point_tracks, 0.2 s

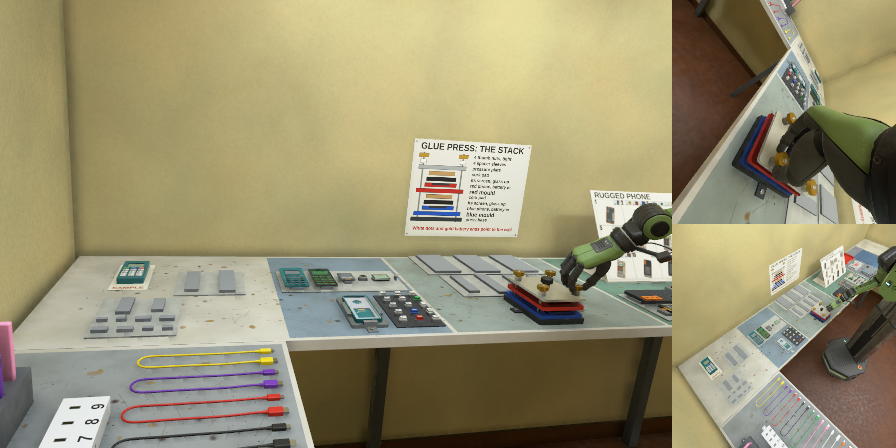R 590 151 1235, -12 79 60, -99 -5 -13, 20, tips 15 27 124, 21 60 125, 4 62 126, -13 56 121. Base. Camera 478, 7 -97 -23
0: (597.9, 247.6, 1.163)
1: (584.0, 285.2, 1.237)
2: (569.0, 284.6, 1.232)
3: (0.015, 0.027, 0.124)
4: (0.021, 0.060, 0.125)
5: (0.004, 0.062, 0.126)
6: (-0.013, 0.056, 0.121)
base: (0.000, 0.000, 0.000)

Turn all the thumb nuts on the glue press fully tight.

0: (594.7, 245.7, 1.168)
1: (580.7, 285.2, 1.236)
2: (571.3, 284.5, 1.234)
3: (0.018, 0.056, 0.114)
4: (0.021, 0.045, 0.119)
5: (0.004, 0.051, 0.121)
